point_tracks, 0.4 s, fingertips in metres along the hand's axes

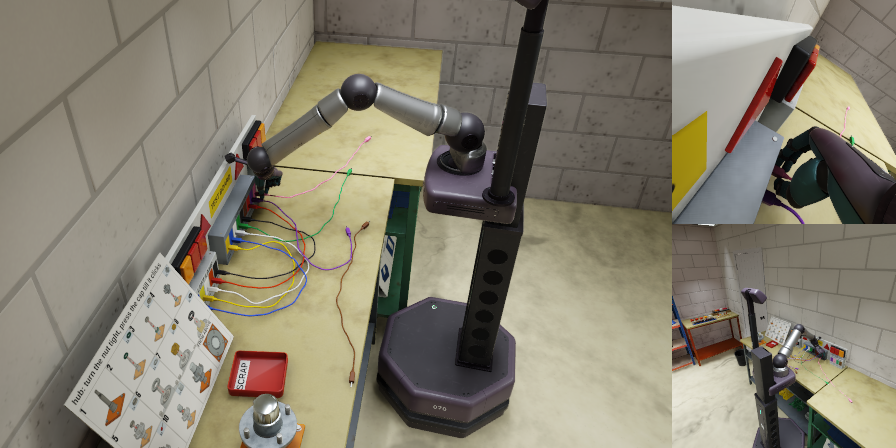R -241 -102 1982, -14 76 64, 21 -61 77, 12, tips 12 33 124, 24 60 126, 7 60 125, -10 41 58, -21 41 53. Base. Camera 2070, 0 -78 -62
0: (263.9, 161.7, 1.906)
1: (260.2, 194.6, 1.970)
2: (263.1, 189.1, 1.995)
3 thumb: (0.012, 0.033, 0.124)
4 index: (0.024, 0.060, 0.126)
5 middle: (0.007, 0.060, 0.125)
6 ring: (-0.010, 0.041, 0.058)
7 little: (-0.021, 0.041, 0.053)
base: (0.000, 0.000, 0.000)

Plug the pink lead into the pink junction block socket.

0: (265.4, 162.6, 1.906)
1: (261.8, 194.9, 1.972)
2: (264.2, 190.4, 1.992)
3 thumb: (0.015, 0.034, 0.125)
4 index: (0.024, 0.058, 0.125)
5 middle: (0.006, 0.051, 0.126)
6 ring: (-0.010, 0.040, 0.066)
7 little: (-0.021, 0.039, 0.060)
